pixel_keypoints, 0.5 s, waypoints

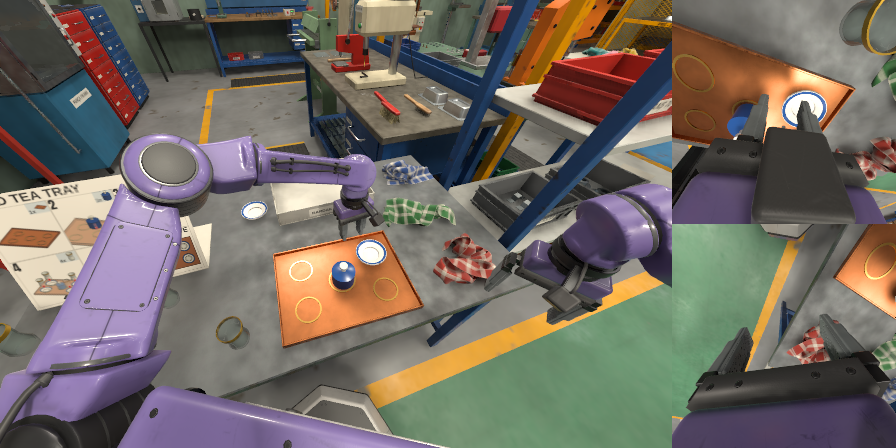R 347 139 419, 0 67 74, -80 -44 40, 94. L 45 24 655, 0 67 75, 92 -29 26, 43. Base. Head 10 48. Camera 1396, 0 -67 -74

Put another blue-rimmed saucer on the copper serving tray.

R732557499 L435444550451481553436499532 B500500500
